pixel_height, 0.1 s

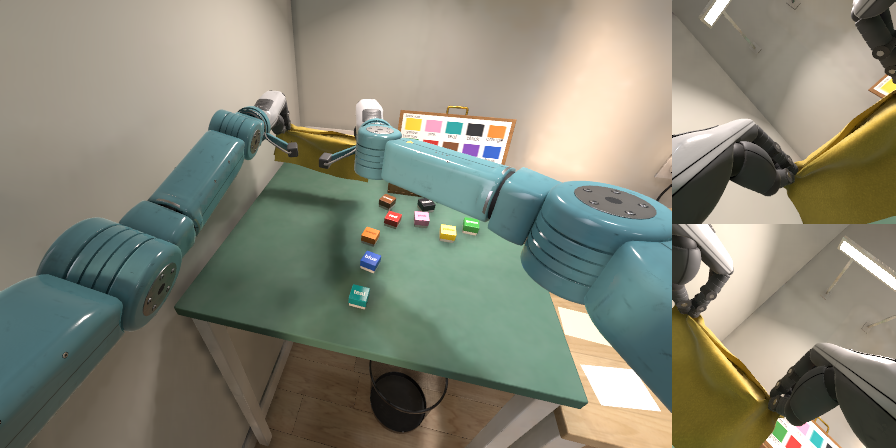R 63 280 638, 5 71 70, 5 -71 71, 0, tips 16 35 123, 21 46 124, 3 43 124. L -119 279 680, 10 72 68, -10 69 -72, 0, tips 12 -42 123, 21 -47 124, 4 -56 123. Base. Head 0 40. Camera 461, 0 64 76, 100 0 0

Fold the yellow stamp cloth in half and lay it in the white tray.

R363133180t503528487i496480490m502493496 L283125182500500500500t507473486i496521489m500504498 B558487498 E501500
